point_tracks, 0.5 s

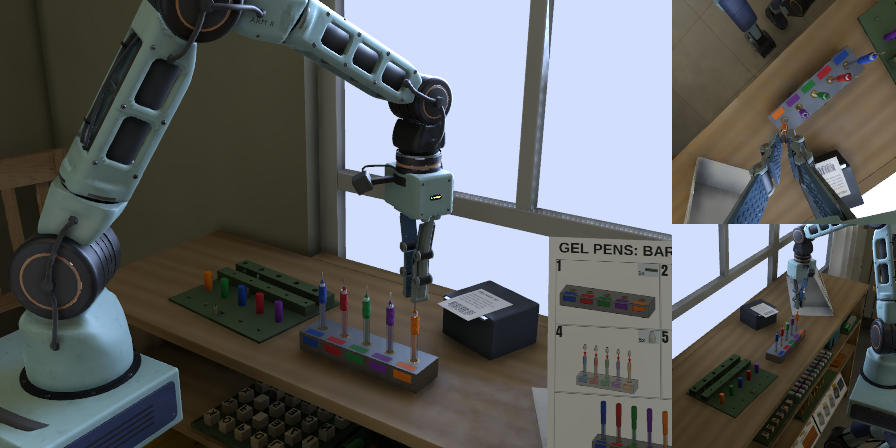R 118 92 1148, 2 94 34, -42 -30 85, 10. Camera 644, -1 -94 -34
0: (416.3, 208.6, 1.107)
1: (420.0, 288.9, 1.135)
2: (409.6, 281.3, 1.161)

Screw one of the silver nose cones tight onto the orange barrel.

0: (416.0, 224.8, 1.116)
1: (417.8, 302.7, 1.148)
2: (411.0, 297.6, 1.165)
